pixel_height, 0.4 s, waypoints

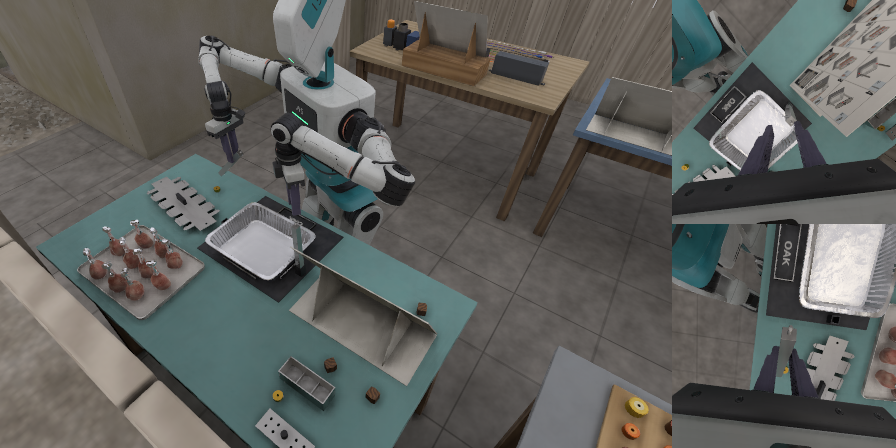R -389 875 1246, 3 100 -1, -60 1 -80, 19. L -127 792 881, 0 100 0, 30 0 -95, 38. Base. Camera 1091, 0 70 71, 100 1 0

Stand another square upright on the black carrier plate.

R220171225466501456481 L293205299500500500500 B500500500
